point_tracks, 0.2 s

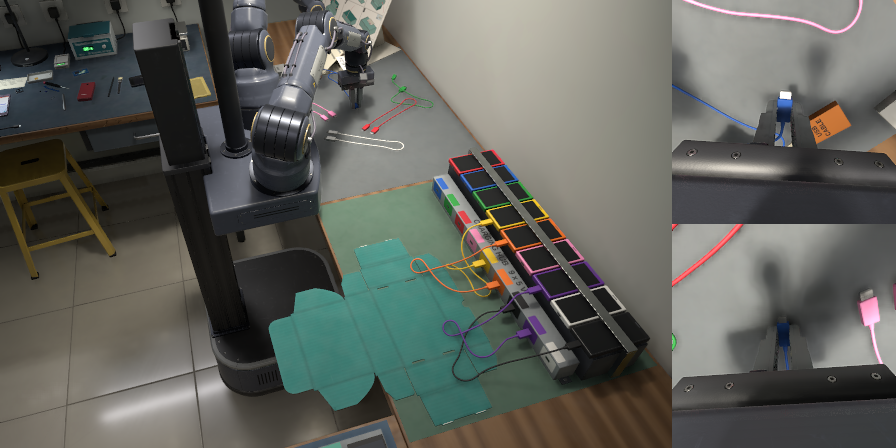R 66 -403 1785, 2 71 71, -95 23 -21, 12. L -73 -529 1845, 2 71 71, -81 -41 43, 15. Base. Camera 998, -2 -70 -71
0: (355.1, 70.4, 1.700)
1: (359.1, 102.1, 1.789)
2: (350.2, 103.8, 1.782)
10: (312.2, 37.4, 1.761)
11: (309.9, 69.0, 1.853)
12: (317.8, 71.9, 1.838)
base: (0.000, 0.000, 0.000)

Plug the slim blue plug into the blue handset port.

0: (355.2, 59.1, 1.673)
1: (357.7, 92.1, 1.760)
2: (352.0, 93.2, 1.756)
10: (312.2, 37.4, 1.761)
11: (311.6, 69.6, 1.850)
12: (316.1, 71.3, 1.841)
